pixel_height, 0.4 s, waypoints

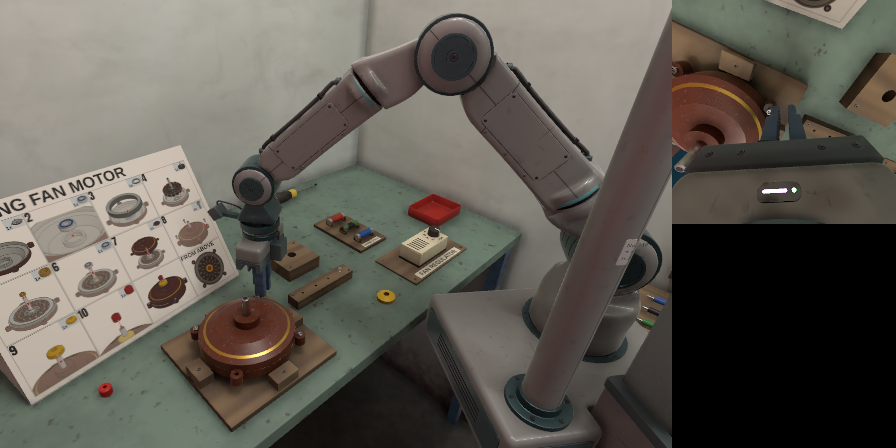R -114 527 650, 0 100 -1, 26 1 97, 11. Camera 590, 3 51 86, 100 -5 0

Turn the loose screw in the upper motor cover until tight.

R260285062500500500501
